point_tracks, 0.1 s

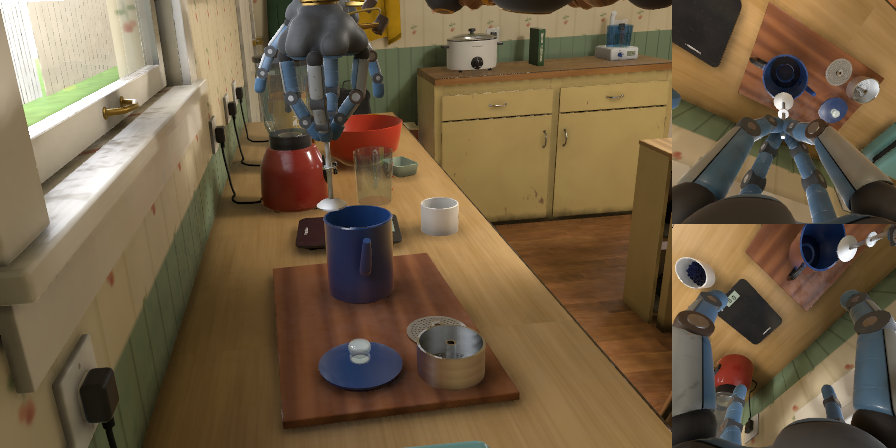R -30 -256 1177, -4 97 23, -100 -2 -8, 195, tips 0 -110 179, 109 0 179, 0 109 179, -109 0 179. L -13 -146 966, 5 93 35, 98 2 -19, 3, tips 0 9 180, 11 0 179, 0 -13 180, -11 0 179. Camera 504, -6 -94 -35
0: (321.3, 18.2, 1.149)
1: (376.2, 88.1, 1.186)
2: (260.6, 83.2, 1.168)
3: (0.000, -0.110, 0.179)
4: (0.109, 0.000, 0.179)
5: (0.000, 0.109, 0.179)
6: (-0.109, 0.000, 0.179)
10: (321.7, 46.0, 0.924)
11: (333.5, 127.1, 0.964)
12: (319.0, 127.2, 0.968)
13: (0.000, 0.009, 0.180)
14: (0.011, 0.000, 0.179)
15: (0.000, -0.013, 0.180)
16: (-0.011, 0.000, 0.179)

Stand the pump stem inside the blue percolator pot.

0: (321.1, 18.4, 1.149)
1: (376.0, 88.4, 1.186)
2: (260.4, 83.4, 1.169)
10: (339.6, 45.2, 0.939)
11: (350.4, 125.0, 0.979)
12: (337.6, 125.2, 0.983)
13: (0.000, 0.001, 0.175)
14: (0.001, 0.000, 0.173)
15: (0.000, 0.000, 0.173)
16: (-0.001, 0.000, 0.174)
